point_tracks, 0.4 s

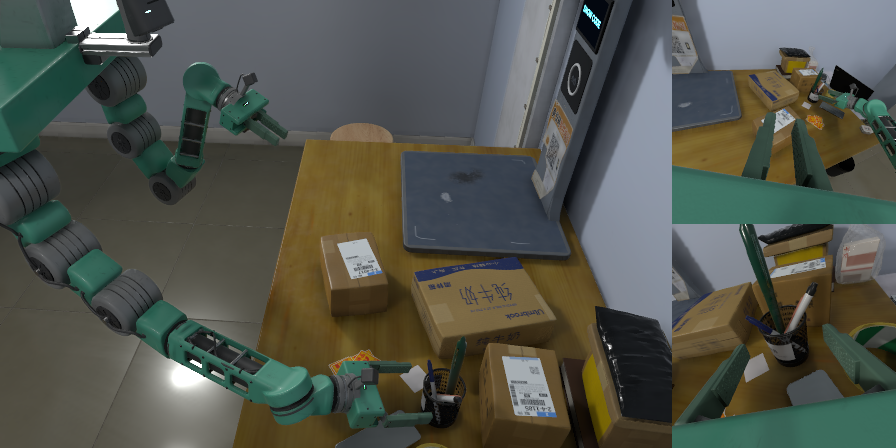R 147 316 983, 92 10 37, 23 62 -75, 99. L -120 -191 1184, 80 59 -14, -54 58 -61, 22. Base. Camera 963, 0 -77 -64
0: (355.0, 392.4, 0.939)
1: (402.6, 364.9, 1.028)
2: (424.6, 419.6, 0.938)
10: (241.1, 109.2, 1.202)
11: (276.4, 143.2, 1.172)
12: (287.5, 134.2, 1.197)
base: (0.000, 0.000, 0.000)

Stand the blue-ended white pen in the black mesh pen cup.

0: (336.9, 388.3, 0.916)
1: (387.1, 360.3, 1.005)
2: (408.3, 415.9, 0.915)
10: (241.1, 109.2, 1.202)
11: (276.4, 143.1, 1.172)
12: (287.5, 134.1, 1.197)
